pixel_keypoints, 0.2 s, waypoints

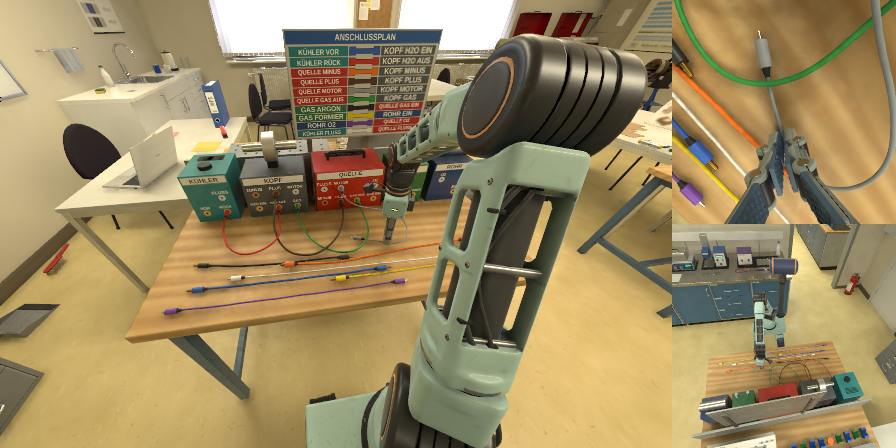R 167 46 725, 1 75 66, 23 -65 73, 3. Base. Head -9 41. Camera 547, 0 -75 -66

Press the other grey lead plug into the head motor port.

R563473512557519516556515506 B500500500 E501500
